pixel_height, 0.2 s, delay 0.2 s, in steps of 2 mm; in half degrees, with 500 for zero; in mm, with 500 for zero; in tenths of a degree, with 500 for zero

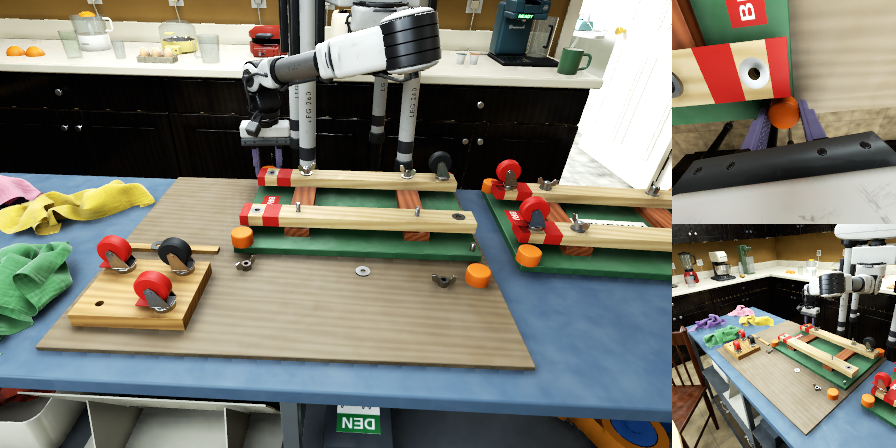R -158 418 898, 0 100 -2, -100 0 -9, 39. Base. Camera 1263, 1 54 84, 100 -2 0

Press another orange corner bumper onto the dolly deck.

R268174418501500500461 B500500500
